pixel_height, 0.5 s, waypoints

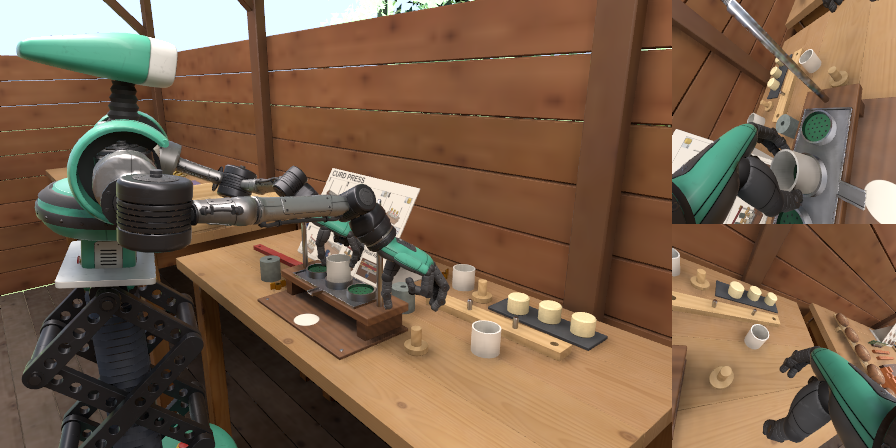R 128 401 831, 0 100 0, 100 0 -2, 69, tips 15 5 124, 24 88 126, 6 89 126, -10 40 66, -21 39 60. L -4 420 1106, 2 98 18, -100 0 9, 51, tips 15 -12 124, 24 -78 125, 6 -78 125, -10 -43 56, -22 -42 50. Base. Camera 553, -1 28 96, 100 3 0

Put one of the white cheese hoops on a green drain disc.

R415301153500500500501t500500500i500500500m500500500r500500500l500500500 L338261130500500500485t501486499i499507500m500507499r500501500l500500500
